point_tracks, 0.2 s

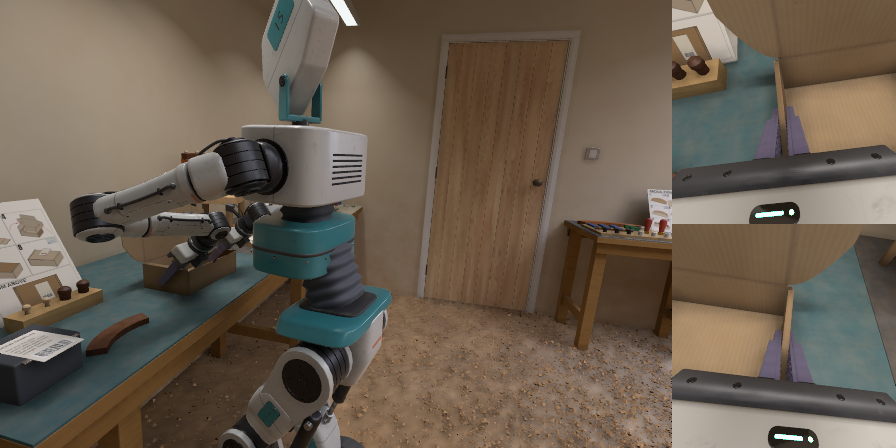R -442 123 1290, -71 61 34, 30 -17 94, 9. L -507 164 1063, -71 62 34, 30 -18 94, 9. Base. Camera 434, 5 -98 -20
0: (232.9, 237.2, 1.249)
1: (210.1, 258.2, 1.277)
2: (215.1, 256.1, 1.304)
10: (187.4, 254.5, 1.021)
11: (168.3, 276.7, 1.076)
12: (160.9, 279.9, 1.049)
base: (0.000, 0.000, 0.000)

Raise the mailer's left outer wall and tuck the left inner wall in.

0: (232.7, 237.0, 1.249)
1: (210.5, 258.0, 1.280)
2: (214.7, 256.2, 1.302)
10: (187.4, 254.6, 1.021)
11: (168.2, 276.8, 1.076)
12: (161.0, 279.9, 1.049)
